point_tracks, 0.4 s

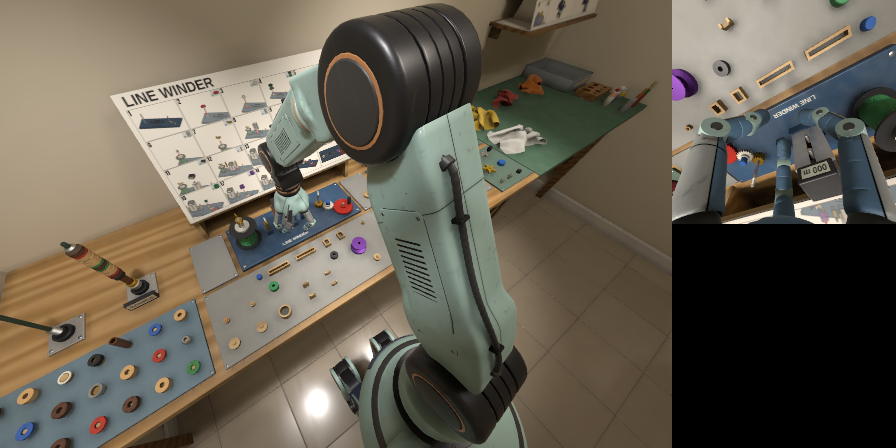R -117 2 704, 0 60 80, -89 -36 27, 38, tips 0 -27 147, 23 13 146, -23 14 147. Base. Camera 669, 0 -60 -80
0: (289.6, 196.1, 0.607)
1: (304.3, 227.0, 0.696)
2: (287.9, 220.1, 0.711)
3: (0.000, -0.027, 0.147)
4: (0.023, 0.013, 0.146)
5: (-0.023, 0.014, 0.147)
base: (0.000, 0.000, 0.000)

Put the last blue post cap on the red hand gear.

0: (258.0, 227.9, 0.578)
1: (275.7, 257.9, 0.663)
2: (262.6, 246.5, 0.686)
4: (0.024, 0.013, 0.146)
5: (-0.023, 0.014, 0.146)
